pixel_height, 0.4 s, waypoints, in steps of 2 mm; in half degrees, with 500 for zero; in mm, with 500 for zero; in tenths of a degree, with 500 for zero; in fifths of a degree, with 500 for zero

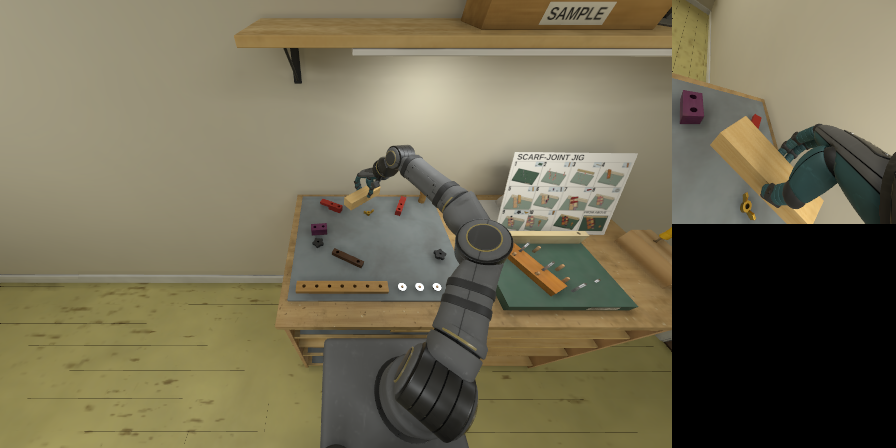R 102 532 624, 0 100 0, -63 0 78, 35, tips 13 16 104, 20 63 105, 6 63 105. Base. Head 0 49. Camera 1543, 0 75 66, 100 0 0

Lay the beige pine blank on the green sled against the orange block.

R359199506499442500485t501516496i499491498m500492498 B500500500
